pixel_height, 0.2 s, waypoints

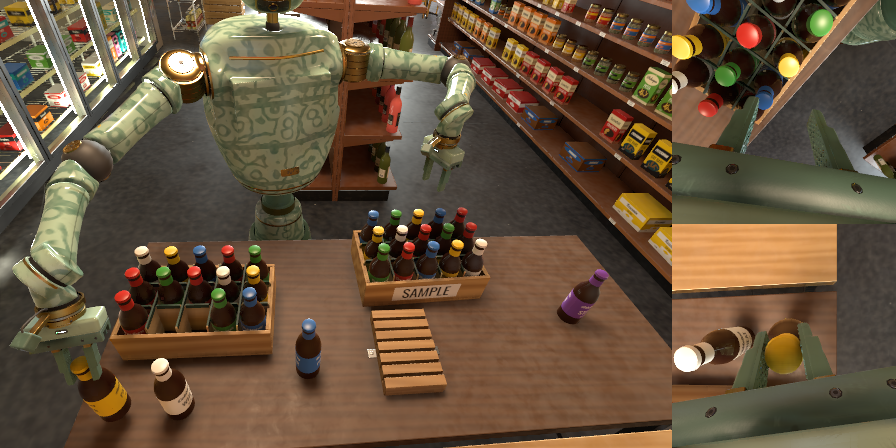R -420 677 318, 10 92 -38, -97 0 -26, 30. L 315 586 861, 0 100 0, -51 0 86, 52. Base. Camera 898, 4 66 75, 100 -6 0

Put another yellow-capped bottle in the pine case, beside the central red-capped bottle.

R080352274499482499490 L433180312 B500500500
